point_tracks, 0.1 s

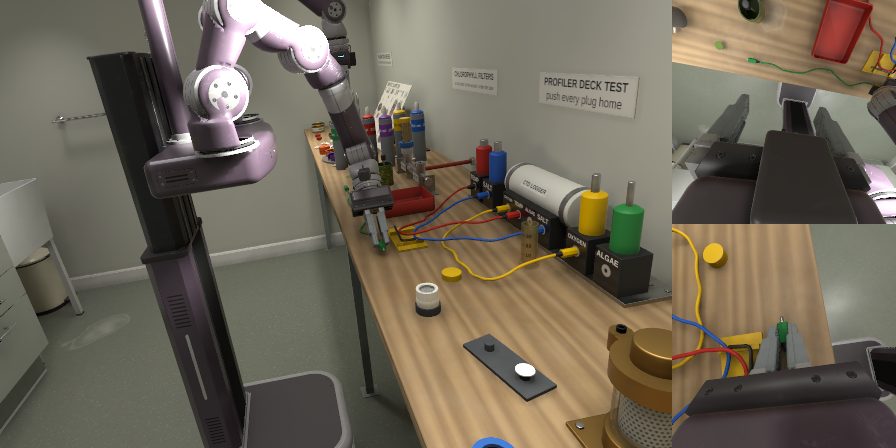R 101 38 1003, 19 93 -30, -98 18 -8, 14. L 21 -369 1269, 13 92 36, 13 35 -93, 94. Base. Camera 1293, -13 -92 -36
0: (368.1, 191.4, 1.039)
1: (386.5, 238.1, 1.004)
2: (372.1, 240.8, 1.002)
10: (336.9, 50.8, 1.225)
11: (345.1, 96.7, 1.216)
12: (339.4, 93.6, 1.322)
base: (0.000, 0.000, 0.000)

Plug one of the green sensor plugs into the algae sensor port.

0: (366.8, 182.5, 1.030)
1: (382.3, 229.8, 0.995)
2: (373.6, 231.4, 0.994)
10: (336.7, 50.8, 1.225)
11: (345.0, 96.7, 1.216)
12: (339.4, 93.5, 1.322)
